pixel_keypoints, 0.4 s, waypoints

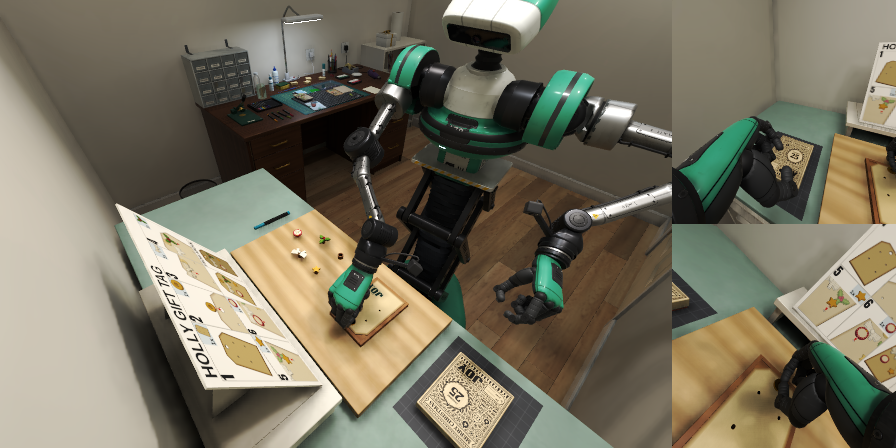R 35 227 712, -5 78 63, -61 47 -63, 0, tips 17 39 107, 20 51 108, 6 43 74, -10 40 66, -22 39 60. L 324 170 595, -65 63 43, 8 -50 86, 14, tips 17 -26 106, 17 -68 108, 7 -43 74, -10 -40 66, -21 -39 60. Base. Camera 1543, 0 -74 -67

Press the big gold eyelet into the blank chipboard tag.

R518598514516642513511651514t500503498i500497499m500500497r500500497l501500498 L720576500657615504666638496t500501501m500500500r500500500l500500500 B500500500
